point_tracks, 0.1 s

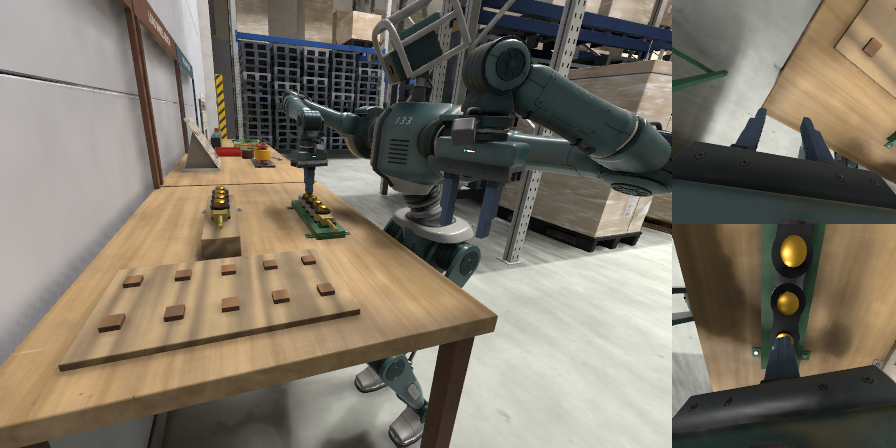R -87 -114 989, -4 94 33, -79 17 -58, 0. L 191 -1 455, -4 94 34, -62 -29 73, 48. Base. Camera 307, 4 -94 -33
0: (308.6, 149.9, 0.949)
1: (310.7, 187.4, 0.994)
2: (305.5, 188.0, 0.983)
10: (479.6, 139.2, 0.414)
11: (443.0, 215.8, 0.480)
12: (485.4, 229.2, 0.431)
base: (0.000, 0.000, 0.000)

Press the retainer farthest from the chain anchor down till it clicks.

0: (308.5, 152.7, 0.952)
1: (310.7, 190.0, 0.997)
2: (305.5, 190.6, 0.986)
10: (479.4, 139.5, 0.415)
11: (442.9, 216.0, 0.480)
12: (485.3, 229.4, 0.431)
